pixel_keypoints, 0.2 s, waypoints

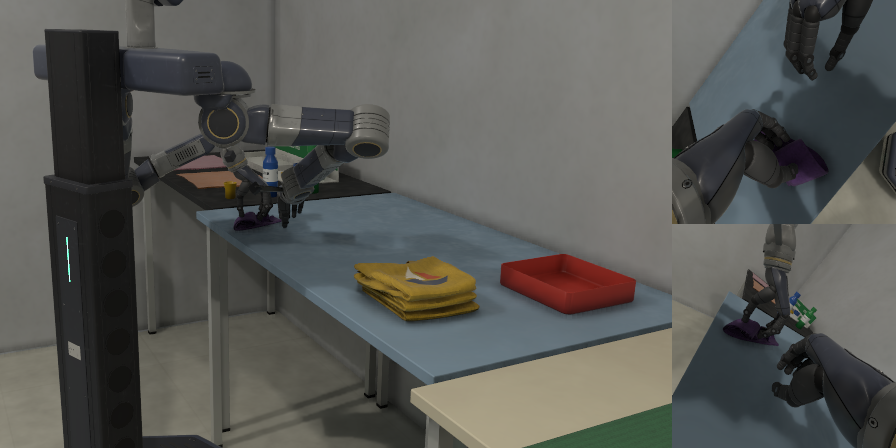R -139 -13 2071, -8 77 63, -13 -64 76, 20, tips 15 30 125, 21 64 125, 4 65 125, -13 65 122, -28 67 109. L -240 -28 2183, -17 96 22, -97 -13 -19, 36, tips 15 -21 125, 21 -72 126, 4 -73 125, -12 -73 122, -28 -75 109. Base. Camera 564, 2 -97 -25

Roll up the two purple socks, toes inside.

R450438500448499498447483501t500500500i500500500m500500500r500500499l500500500 L418422499408484501425485500t500500500i500500500m500500500r500500499l500501500 B500500500
